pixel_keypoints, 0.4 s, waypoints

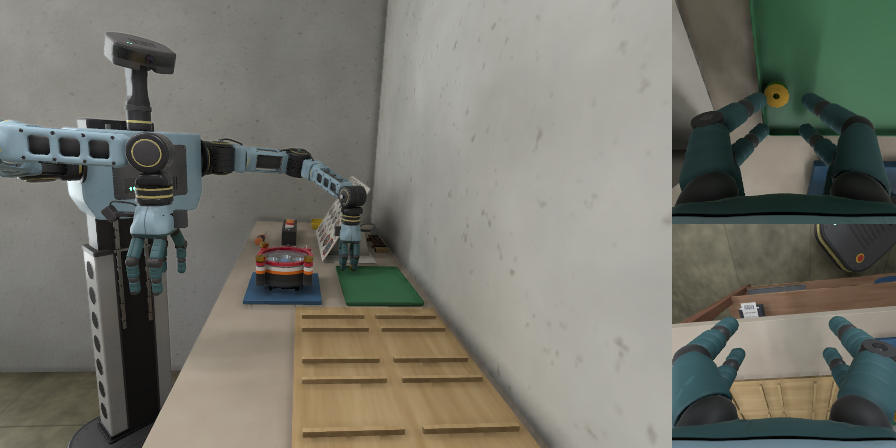R -320 94 673, -4 98 22, -1 -22 98, 87, tips 19 -52 131, 19 52 131, -19 52 131, -19 -52 131. L 39 128 1198, -6 97 23, 9 23 -97, 33, tips 18 25 131, 19 -25 131, -19 -24 131, -19 25 131. Base. Camera 422, 5 -97 -23

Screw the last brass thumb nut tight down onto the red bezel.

R320479500309593496338560504t500500500i500500500m500500500r500500500 L514506485513563489511556482t500500500i500500500m500500500r500500500 B500500500
